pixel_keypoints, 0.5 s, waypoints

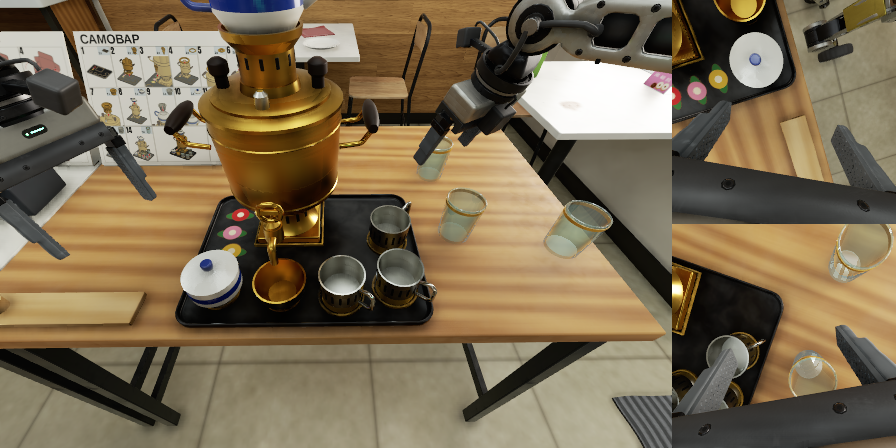R 184 -131 496, -20 43 88, 84 -39 38, 98. L -276 -9 348, 22 76 61, -49 63 -61, 100. Base. Head 0 46. Camera 440, 0 -69 -72

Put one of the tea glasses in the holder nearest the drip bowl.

R653291711588357712637344663 L180340500 B500500500
